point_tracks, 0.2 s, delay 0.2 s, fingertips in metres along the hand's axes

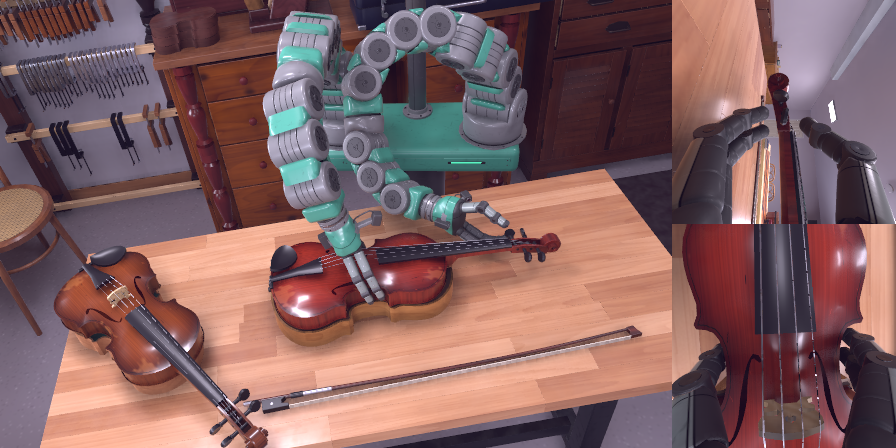R 65 97 1223, 45 69 56, 11 58 -80, 120, tips 0 -69 146, 12 69 147, -12 68 147. L 341 17 1256, 80 32 -51, -14 -73 -67, 33, tips 0 26 146, 12 -24 147, -12 -24 147. Camera 969, -11 -73 -67
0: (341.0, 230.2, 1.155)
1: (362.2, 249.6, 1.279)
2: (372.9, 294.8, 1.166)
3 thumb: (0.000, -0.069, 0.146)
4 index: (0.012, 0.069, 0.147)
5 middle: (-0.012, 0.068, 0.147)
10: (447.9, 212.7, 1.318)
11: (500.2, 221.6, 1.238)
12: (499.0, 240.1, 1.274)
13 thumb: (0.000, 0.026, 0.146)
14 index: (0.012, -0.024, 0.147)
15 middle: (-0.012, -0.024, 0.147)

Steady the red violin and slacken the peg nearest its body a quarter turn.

0: (341.1, 230.1, 1.155)
1: (362.1, 248.8, 1.282)
2: (373.3, 295.6, 1.164)
3 thumb: (0.000, -0.074, 0.146)
4 index: (0.012, 0.073, 0.146)
5 middle: (-0.012, 0.073, 0.146)
10: (451.3, 194.5, 1.321)
11: (505.6, 197.7, 1.235)
12: (500.3, 229.7, 1.294)
13 thumb: (0.000, 0.044, 0.146)
14 index: (0.012, -0.043, 0.147)
15 middle: (-0.012, -0.043, 0.147)
